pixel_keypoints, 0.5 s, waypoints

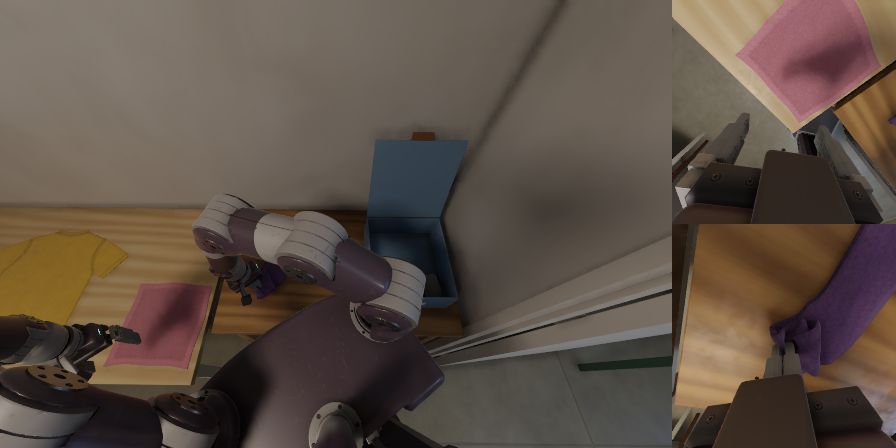R -271 205 876, 11 46 88, 82 -54 19, 6. L -538 309 620, 1 53 85, 80 -51 31, 94. Base. Head -33 58. Camera 872, 0 -53 -85

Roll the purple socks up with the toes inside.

R415552491420582478423577481 L233681500 B500500500
